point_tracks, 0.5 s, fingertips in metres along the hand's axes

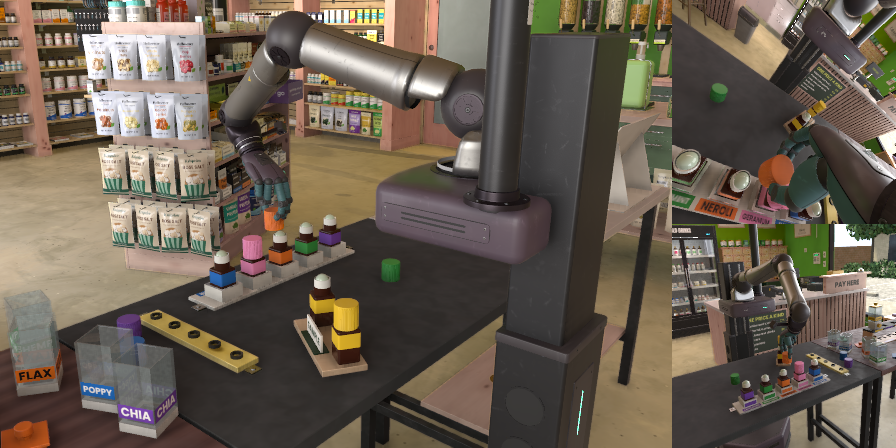R -139 -28 1449, 0 96 30, 65 23 -73, 36, tips 15 20 124, 24 71 125, 6 71 125, -10 42 58, -22 41 53. Base. Camera 582, 0 -95 -30
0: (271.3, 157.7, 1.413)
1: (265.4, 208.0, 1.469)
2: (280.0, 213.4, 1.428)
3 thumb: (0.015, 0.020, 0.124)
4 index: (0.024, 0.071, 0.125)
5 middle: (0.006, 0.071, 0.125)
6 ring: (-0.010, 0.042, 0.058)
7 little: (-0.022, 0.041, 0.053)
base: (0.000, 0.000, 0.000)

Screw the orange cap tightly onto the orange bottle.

0: (277.5, 161.3, 1.453)
1: (271.7, 211.1, 1.500)
2: (285.5, 214.2, 1.478)
3 thumb: (0.016, 0.027, 0.123)
4 index: (0.024, 0.067, 0.124)
5 middle: (0.006, 0.068, 0.125)
6 ring: (-0.010, 0.042, 0.057)
7 little: (-0.022, 0.041, 0.052)
